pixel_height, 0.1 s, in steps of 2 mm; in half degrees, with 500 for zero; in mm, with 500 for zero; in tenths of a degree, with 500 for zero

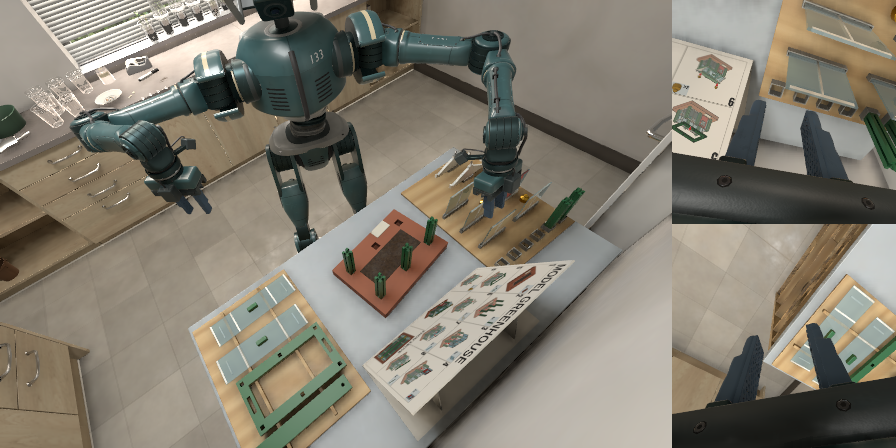R -417 548 471, 1 100 0, 100 -1 -9, 40. L 310 648 475, 14 97 -18, 78 0 63, 34. Base. Camera 1641, -11 81 58, 99 13 0

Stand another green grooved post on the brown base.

R197207546 L517201497500502500500 B500500500
